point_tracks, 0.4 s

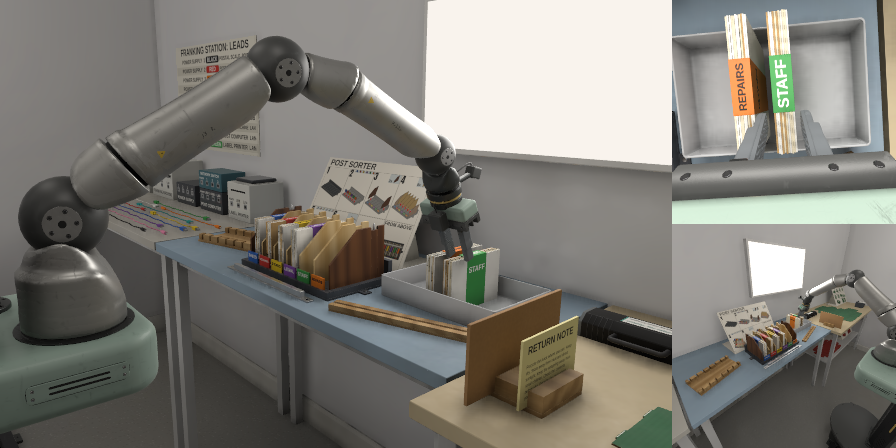R 255 58 1193, 30 85 43, 63 16 -76, 36. Base. Camera 1238, 0 -98 -21
0: (445.6, 200.6, 1.142)
1: (447.4, 248.5, 1.214)
2: (468.9, 253.8, 1.172)
base: (0.000, 0.000, 0.000)

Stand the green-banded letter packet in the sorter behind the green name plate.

0: (445.7, 207.8, 1.146)
1: (447.6, 255.0, 1.218)
2: (469.1, 260.6, 1.175)
